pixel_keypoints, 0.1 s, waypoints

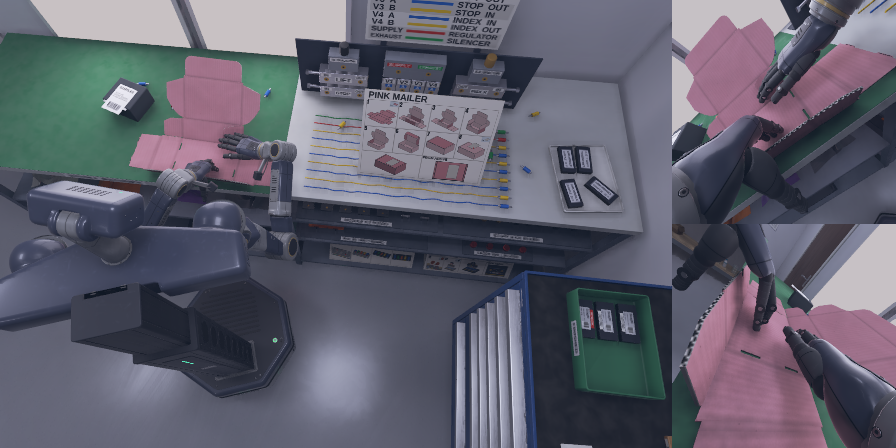R -326 -227 1503, -27 24 93, -85 -52 -11, 29, tips 56 104 75, 27 143 97, 5 153 102, -17 146 96, -40 121 88. L -433 -139 1441, 1 38 93, -18 91 -37, 96, tips 15 12 123, 21 -106 124, 4 -107 125, -13 -107 122, -28 -104 102. Base. Camera 2140, -1 -38 -92

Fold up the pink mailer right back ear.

R410380459413406462403397463t499500500i500500500m499501500r500499501l499502497 L365415511370464507379425509t500499500i500500500m500518503r500500500 B500500500
